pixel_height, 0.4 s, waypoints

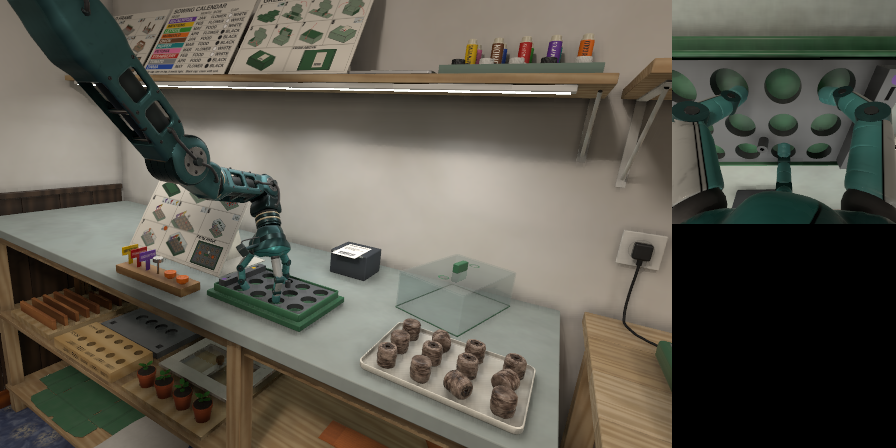R -139 388 876, 0 100 1, -48 -1 88, 91, tips 0 -55 153, 46 26 152, -47 27 152. Base. Camera 421, 2 24 97, 100 -7 0

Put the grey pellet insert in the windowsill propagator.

R267287032500500500514t500493500i509506500m493505500 B500500500
